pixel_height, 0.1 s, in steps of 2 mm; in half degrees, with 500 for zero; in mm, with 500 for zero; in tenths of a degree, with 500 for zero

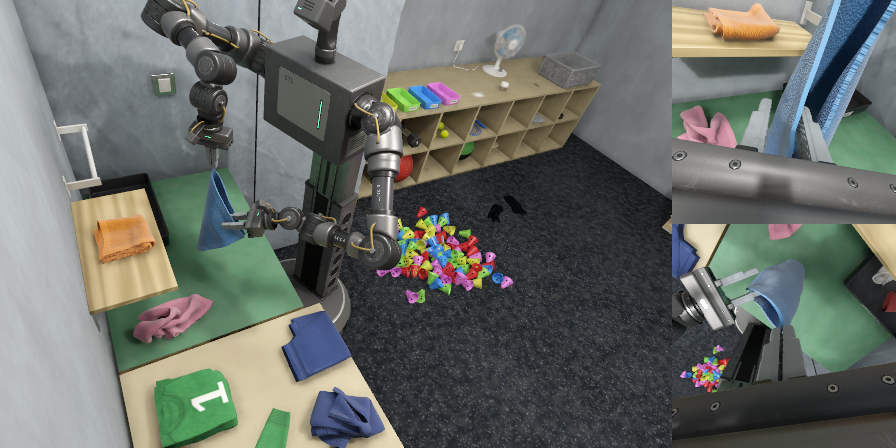R -246 785 1015, 0 100 0, -99 0 15, 1. L -202 975 971, -96 26 5, 5 -1 100, 28. Base. Camera 2058, 10 69 72, 99 -15 0

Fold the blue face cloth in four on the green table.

R212162636500500500499 L229224535500495500500 B500500500
